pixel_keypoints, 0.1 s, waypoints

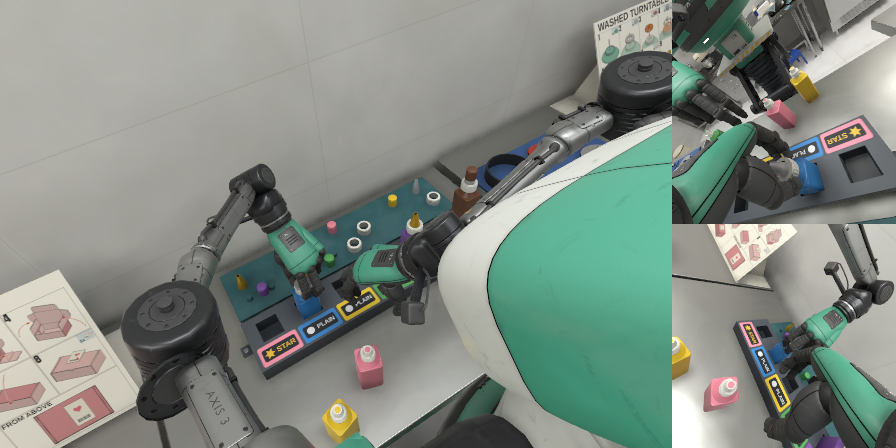R 67 134 684, 10 65 75, -90 -26 35, 62, tips 15 8 124, 24 85 125, 6 85 125, -10 40 66, -21 39 59. L -66 120 783, 10 66 74, -67 -50 54, 26, tips 20 -27 124, 24 -67 125, 6 -69 125, -10 -43 56, -22 -41 51. Base. Camera 776, -10 -66 -74

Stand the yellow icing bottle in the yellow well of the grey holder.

R510645417538687456492711399t500500500i500500500m500501501r500500500l500500500 L455532501461582496471596507t489487496i499505499m501507498r500500500l501501501 B500500500
